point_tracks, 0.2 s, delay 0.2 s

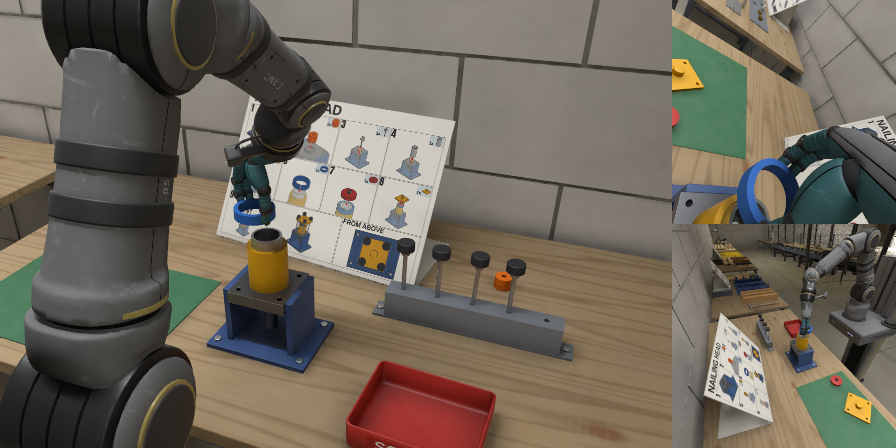R -112 -23 858, 0 88 47, -51 -41 75, 51, tips 13 8 104, 20 72 105, 6 71 105. Base. Camera 605, 0 -88 -47
0: (249.0, 124.1, 0.802)
1: (265.3, 217.0, 0.832)
2: (244.0, 197.2, 0.885)
3: (0.013, 0.008, 0.104)
4: (0.020, 0.072, 0.105)
5: (0.006, 0.071, 0.105)
base: (0.000, 0.000, 0.000)

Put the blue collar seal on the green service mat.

0: (193.0, 146.9, 0.846)
1: (211.6, 231.3, 0.883)
2: (192.2, 217.4, 0.921)
3: (0.014, 0.027, 0.102)
4: (0.019, 0.062, 0.104)
5: (0.005, 0.060, 0.103)
